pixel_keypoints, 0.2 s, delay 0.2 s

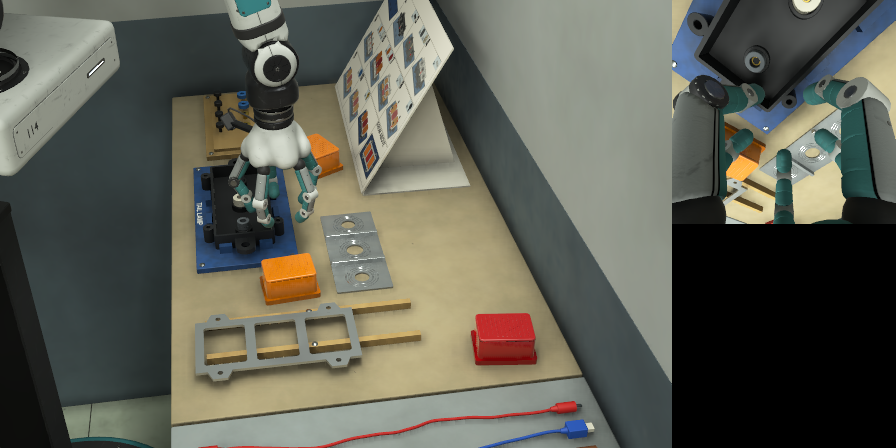R -89 -31 1512, 2 82 57, 100 1 -6, 69, tips 0 -43 147, 41 -13 146, 25 34 147, -25 34 147, -40 -13 147. Base. Camera 901, -3 -82 -57

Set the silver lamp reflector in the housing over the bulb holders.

R478379494444481491516476496t500488500i512496500m508510500r493510500l488496500 B500500500
